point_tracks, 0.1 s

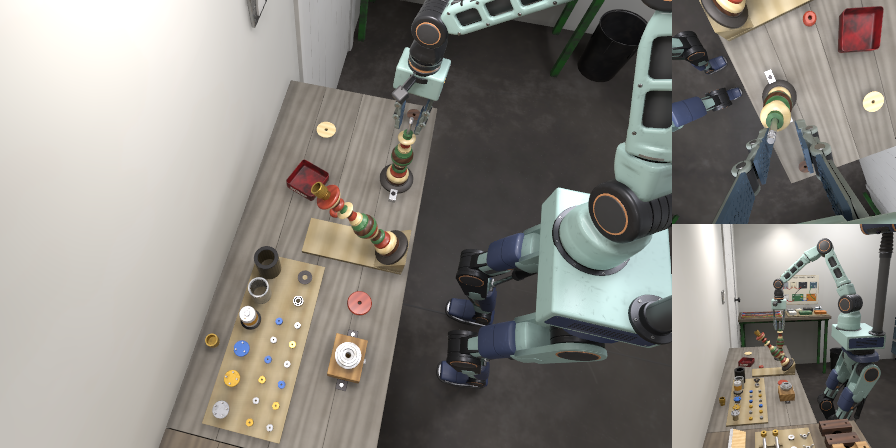R 167 -233 1060, -2 43 90, -93 -33 14, 34. Base. Camera 1077, 1 -42 -91
0: (417.6, 84.5, 0.951)
1: (419.5, 124.7, 1.056)
2: (397.0, 117.5, 1.063)
base: (0.000, 0.000, 0.000)

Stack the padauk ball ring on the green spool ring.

0: (405.5, 75.4, 0.968)
1: (409.4, 116.9, 1.071)
2: (385.2, 109.3, 1.080)
